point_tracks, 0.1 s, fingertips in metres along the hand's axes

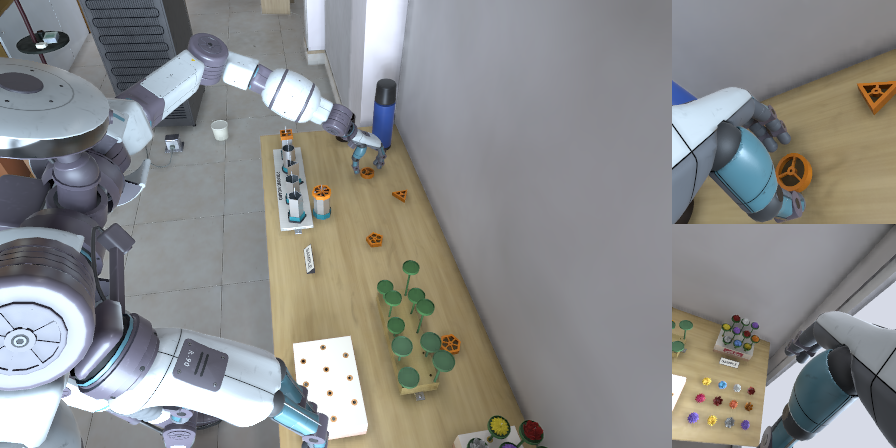R -95 207 472, -1 69 72, 99 9 -8, 119, tips 21 -14 152, 30 130 154, 6 130 155. L 116 -215 1654, 0 69 72, -88 34 -33, 68, tips 22 -14 153, 34 -102 155, 9 -102 155. Base. Camera 1931, 0 -69 -72
0: (225.9, 366.1, 0.386)
1: (181.8, 409.9, 0.478)
2: (309.8, 426.8, 0.467)
3 thumb: (0.021, -0.014, 0.152)
4 index: (0.030, 0.130, 0.154)
5 middle: (0.006, 0.130, 0.155)
10: (368.1, 138.3, 1.568)
11: (356.1, 168.6, 1.640)
12: (376.4, 161.6, 1.669)
13 thumb: (0.022, -0.014, 0.153)
14 index: (0.034, -0.102, 0.155)
15 middle: (0.009, -0.102, 0.155)
base: (0.000, 0.000, 0.000)

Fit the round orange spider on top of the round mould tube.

0: (225.5, 366.1, 0.386)
1: (181.5, 409.9, 0.478)
2: (309.5, 426.9, 0.466)
10: (368.0, 139.0, 1.570)
11: (356.1, 169.3, 1.642)
12: (376.3, 162.2, 1.671)
